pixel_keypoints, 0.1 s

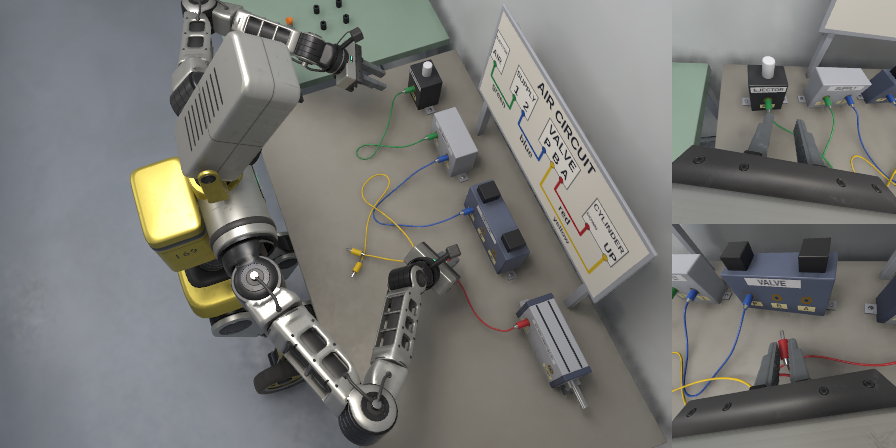R 259 78 1347, 57 -17 81, 67 67 -32, 13. L 111 -363 1494, 82 22 52, 1 91 -40, 30. Base. Camera 1364, -4 -40 -91

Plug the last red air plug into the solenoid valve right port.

R593563511617546505623557508 L504258500 B500500500
